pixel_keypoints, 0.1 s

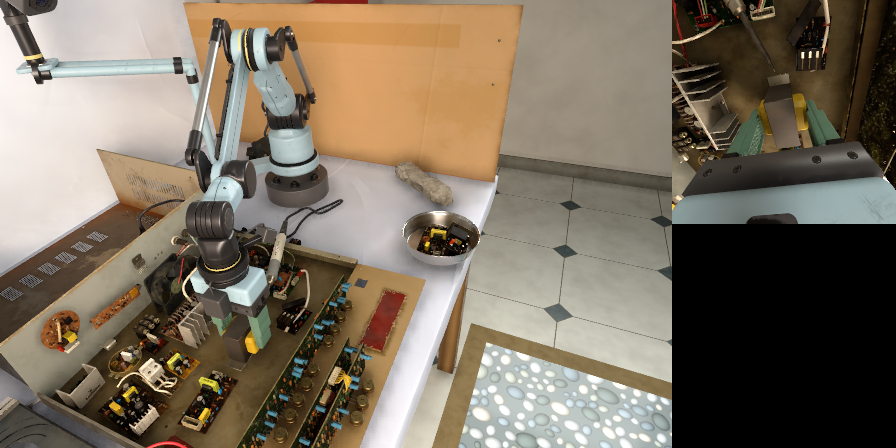R -144 167 665, 7 81 58, 92 17 -35, 58. Camera 557, -7 -81 -58

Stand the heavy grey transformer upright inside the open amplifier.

R391574502385648504432669499
